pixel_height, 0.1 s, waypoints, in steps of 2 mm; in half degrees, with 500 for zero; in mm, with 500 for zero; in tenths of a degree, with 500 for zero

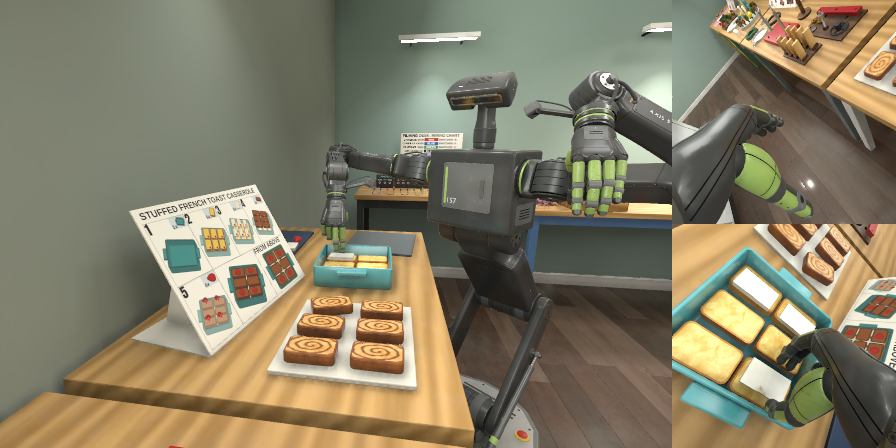R 14 310 1060, 3 97 23, -11 23 -97, 46, tips 15 16 125, 24 78 125, 6 78 126, -10 40 66, -21 39 60. L 427 108 621, -1 100 -1, 45 1 89, 96, tips 15 12 123, 21 -106 124, 4 -106 125, -13 -107 122, -28 -104 102. Base. Camera 1247, 0 23 97, 100 0 0

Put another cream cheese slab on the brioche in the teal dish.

R327232484497492500503t500498500i500502500m500501500r500500499l501500499 L576202570 B500500501
